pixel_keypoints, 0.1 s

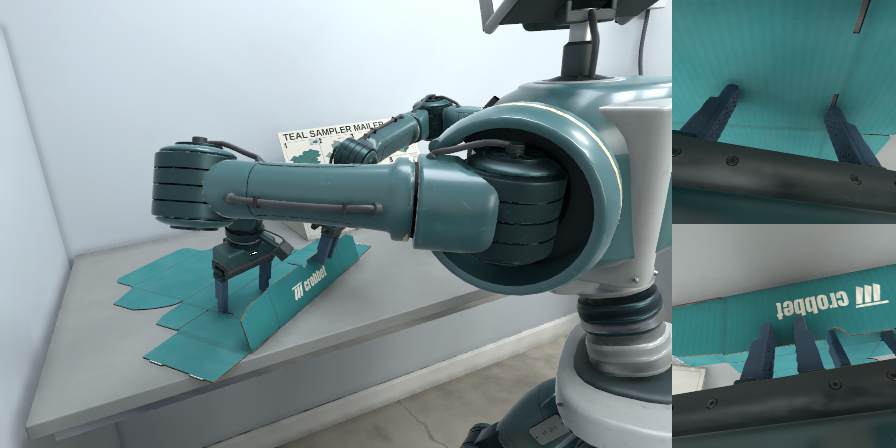R -22 60 894, -27 83 48, -44 34 -83, 20. L -178 138 875, -10 88 46, -65 29 -70, 89. Base. Camera 421, -7 -94 -33

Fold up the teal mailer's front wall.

R496467512490534526470555495 L409541503385640500431602503 B500500500
